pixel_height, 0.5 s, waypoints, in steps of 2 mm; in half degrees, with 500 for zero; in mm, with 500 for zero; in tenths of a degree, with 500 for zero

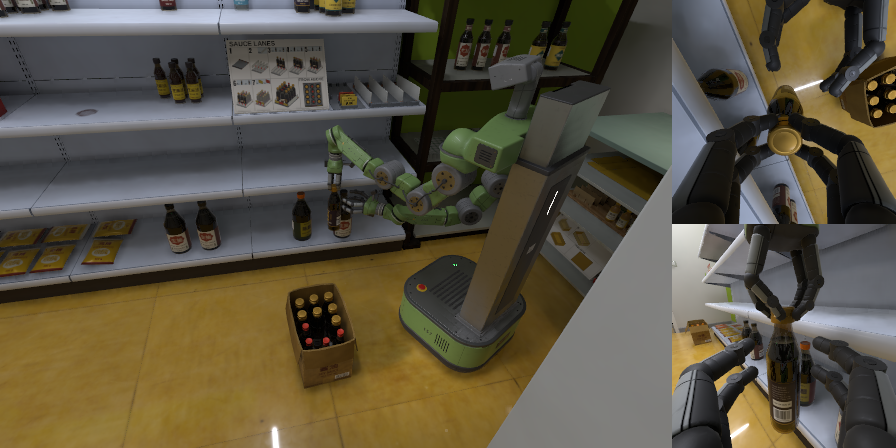R 84 934 1432, -89 0 46, 46 0 89, 64, tips 18 -40 147, 18 40 147, -18 40 146, -18 -40 146. L 18 888 1466, 0 100 0, -13 0 -99, 10, tips 20 12 143, 18 -14 145, -18 -16 145, -18 18 146. Base. Camera 1489, 2 60 80, 100 -3 0

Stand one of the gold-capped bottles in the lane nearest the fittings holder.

R348198278t500500500i500500500m500500500r500500500 L334185302500451500490t498475484i500540471m500542471r500456470 B500500500
